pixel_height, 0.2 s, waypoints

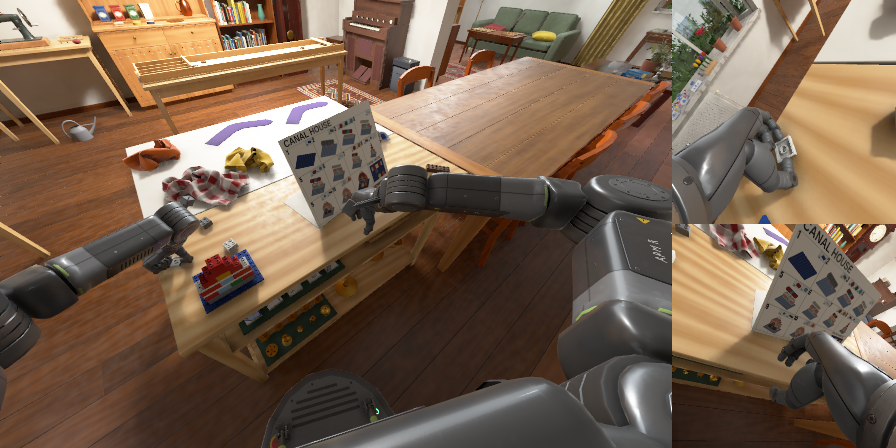R 74 454 400, 0 100 0, -39 0 92, 42, tips 15 18 124, 24 75 126, 6 75 125, -10 40 66, -21 39 60. L -473 592 353, 0 100 0, 99 0 12, 17, tips 17 -22 106, 18 -66 107, 6 -44 74, -10 -40 66, -21 -39 59. Base. Head -13 46. Camera 587, 1 75 66, 100 -1 0

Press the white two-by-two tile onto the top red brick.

R361222134500500500501t500499500i500500500m500499500r500500499l500500499 L175263000500500500495t500496499i500503499m500500497r500500497l501500497 B500500500
